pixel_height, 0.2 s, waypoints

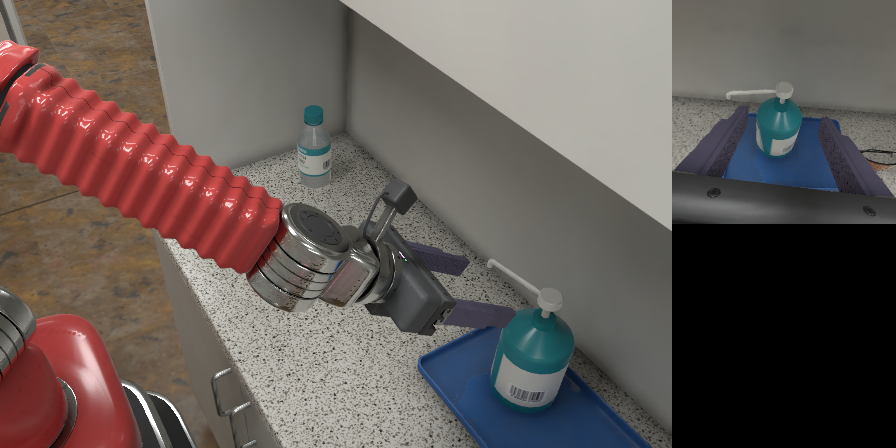R 170 575 530, 75 56 36, 44 0 -90, 80. Camera 857, 0 66 75, 100 0 0

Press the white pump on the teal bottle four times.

R469292283500500501510
